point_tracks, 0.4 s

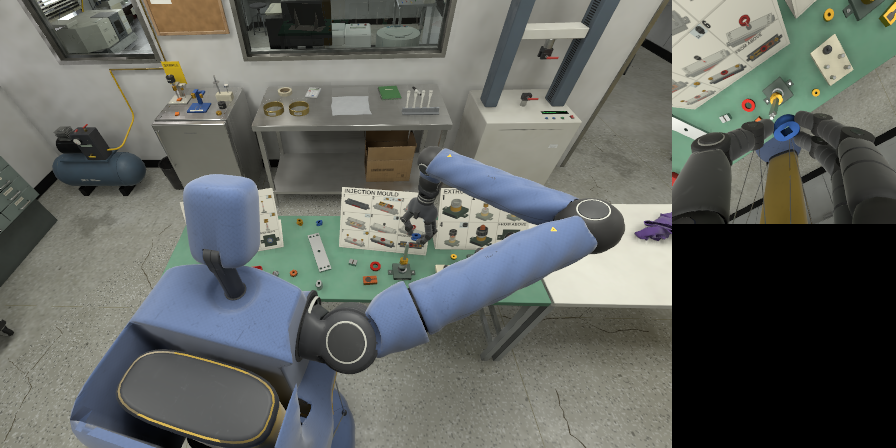R 312 41 1224, -1 70 71, 72 49 -48, 25, tips 0 -24 176, 15 23 177, -15 25 178. Base. Camera 2012, -3 -67 -74
0: (421.2, 211.2, 1.138)
1: (410.0, 230.7, 1.234)
2: (419.8, 236.6, 1.213)
3: (0.000, -0.024, 0.176)
4: (0.015, 0.023, 0.177)
5: (-0.015, 0.025, 0.178)
base: (0.000, 0.000, 0.000)

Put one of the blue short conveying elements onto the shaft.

0: (412.4, 213.3, 1.144)
1: (403.3, 233.7, 1.236)
2: (409.9, 237.6, 1.221)
3: (0.000, -0.017, 0.174)
4: (0.015, 0.019, 0.176)
5: (-0.015, 0.019, 0.176)
